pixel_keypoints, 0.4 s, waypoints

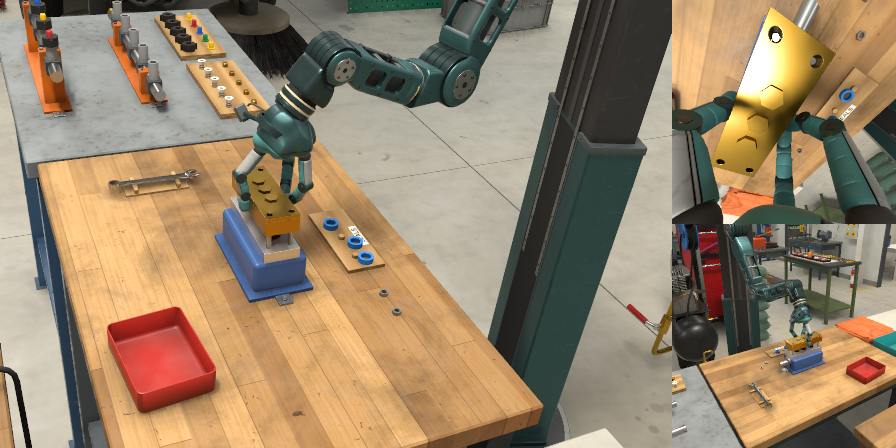R -86 -43 1282, -7 83 56, 92 -16 35, 34, tips 0 -63 152, 5 3 147, -6 3 147. Base. Camera 807, 9 -83 -55

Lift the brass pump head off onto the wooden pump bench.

R451346487434448492462440490t500551488i469482466m530482467 B500500500
